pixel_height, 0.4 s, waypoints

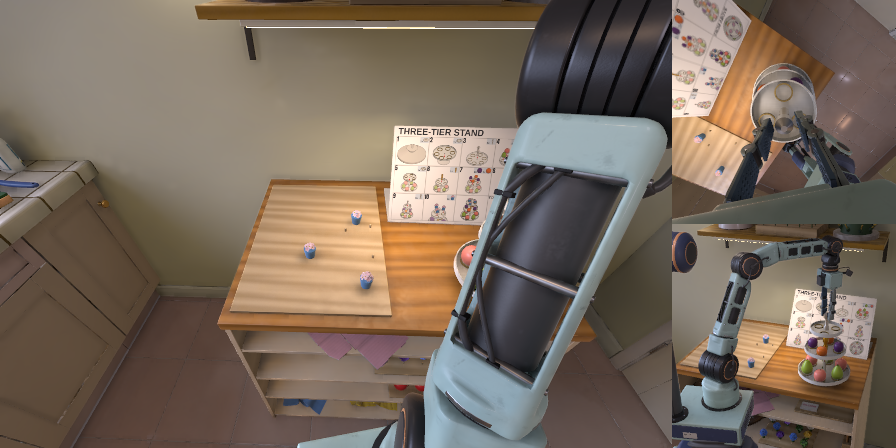R 424 295 445, 0 100 0, 70 0 -71, 40. Base. Camera 620, 0 67 74, 100 0 0

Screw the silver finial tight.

R560181324500391500500
